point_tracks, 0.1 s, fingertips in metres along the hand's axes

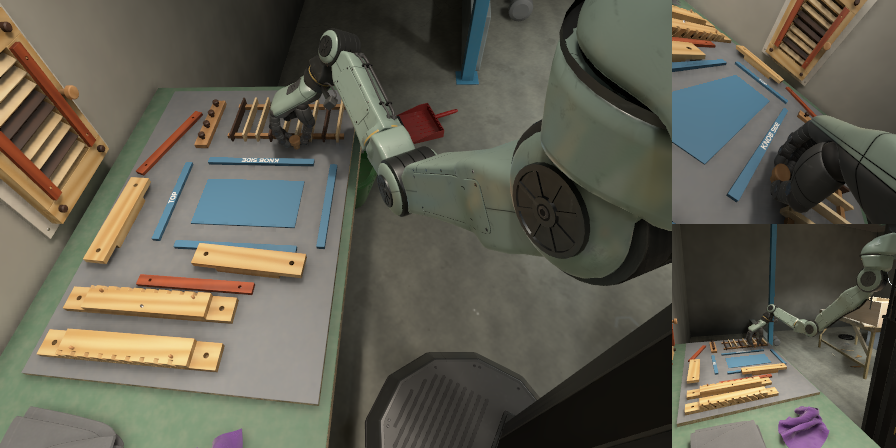R -102 -216 1013, 6 57 82, -99 -6 12, 20, tips 19 37 148, 31 77 150, 7 76 149, -14 51 68. Base. Camera 746, -10 -58 -81
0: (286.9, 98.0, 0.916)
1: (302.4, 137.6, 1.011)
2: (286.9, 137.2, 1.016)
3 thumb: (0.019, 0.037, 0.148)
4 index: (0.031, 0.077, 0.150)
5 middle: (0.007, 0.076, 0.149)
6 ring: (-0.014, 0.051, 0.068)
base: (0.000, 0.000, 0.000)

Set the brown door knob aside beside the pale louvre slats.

0: (287.3, 98.9, 0.918)
1: (299.8, 138.4, 1.014)
2: (289.9, 138.0, 1.017)
3 thumb: (0.021, 0.052, 0.144)
4 index: (0.030, 0.069, 0.148)
5 middle: (0.007, 0.069, 0.146)
6 ring: (-0.014, 0.050, 0.068)
